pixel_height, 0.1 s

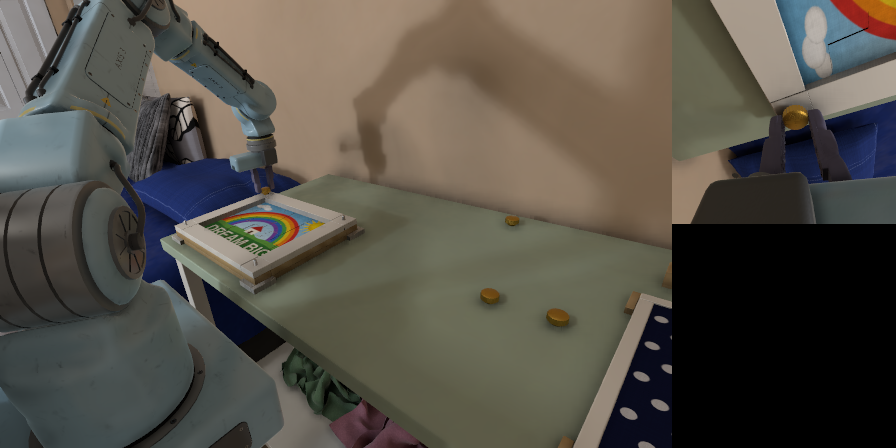R -195 286 876, 0 100 0, -82 0 -57, 23. Base. Camera 341, -4 42 91, 100 10 0

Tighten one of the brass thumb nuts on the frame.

R268184055500551500496 B500500500
